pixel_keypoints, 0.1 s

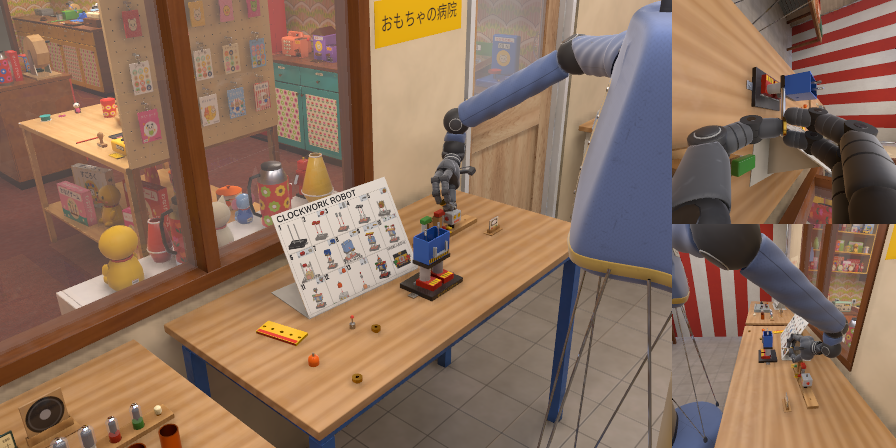R 339 -63 2071, -24 74 -63, -41 -67 -62, 0, tips 0 -12 158, 15 9 160, -15 10 160. Base. Camera 1000, -5 -91 -42

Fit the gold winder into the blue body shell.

R601444481597488480595481480t500504498i500495497m500497498 B500500500
